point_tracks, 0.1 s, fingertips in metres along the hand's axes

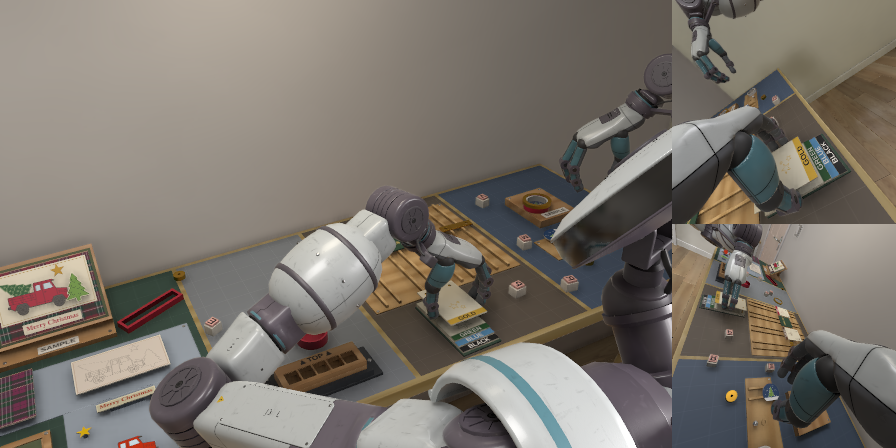R 549 -91 1388, 5 86 51, -99 -4 16, 39, tips 22 28 153, 33 88 154, 9 88 154. L 229 148 1244, 6 85 52, -90 27 -35, 80, tips 22 -8 153, 34 -109 155, 9 -108 154. Base. Camera 819, -5 -86 -51
0: (601.1, 127.9, 1.326)
1: (606.9, 180.7, 1.383)
2: (577.7, 180.0, 1.392)
3 thumb: (0.022, 0.028, 0.153)
4 index: (0.033, 0.088, 0.154)
5 middle: (0.009, 0.088, 0.154)
10: (457.3, 248.5, 1.181)
11: (432.5, 308.9, 1.226)
12: (476.1, 292.6, 1.261)
13 thumb: (0.022, -0.008, 0.153)
14 index: (0.034, -0.109, 0.155)
15 middle: (0.009, -0.108, 0.154)
base: (0.000, 0.000, 0.000)

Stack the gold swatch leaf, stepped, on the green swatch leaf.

0: (601.2, 128.0, 1.326)
1: (607.1, 180.8, 1.383)
2: (577.8, 180.1, 1.393)
4 index: (0.034, 0.088, 0.154)
10: (457.1, 250.0, 1.183)
11: (432.7, 310.1, 1.229)
12: (475.5, 294.0, 1.263)
13 thumb: (0.022, -0.009, 0.153)
15 middle: (0.009, -0.107, 0.154)
